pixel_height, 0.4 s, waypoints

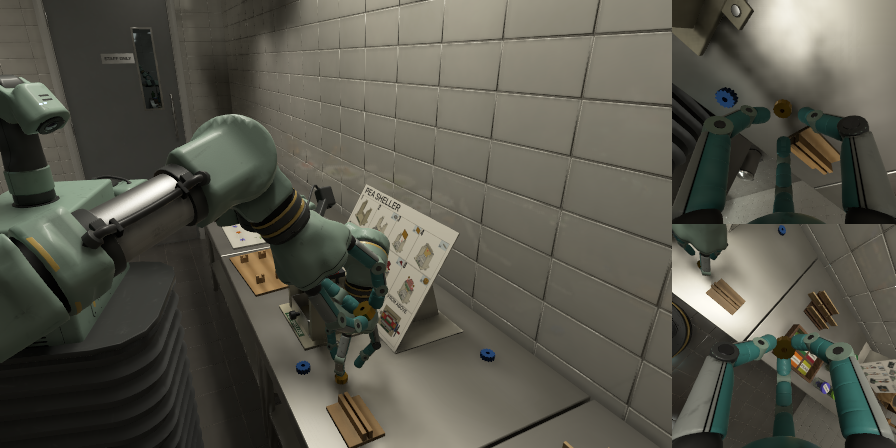R 26 290 450, 53 83 20, 61 -21 -76, 20, tips 0 -18 146, 16 9 147, -15 8 147. L 9 565 686, -17 98 -3, 97 17 20, 37, tips 0 27 147, 23 -13 146, -23 -14 146. Base. Camera 618, -1 37 93, 100 2 0

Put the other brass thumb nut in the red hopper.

R360306329500500500486t500510495i485492492m514494493 L344359053501499499501t500500500i500500500m500500500
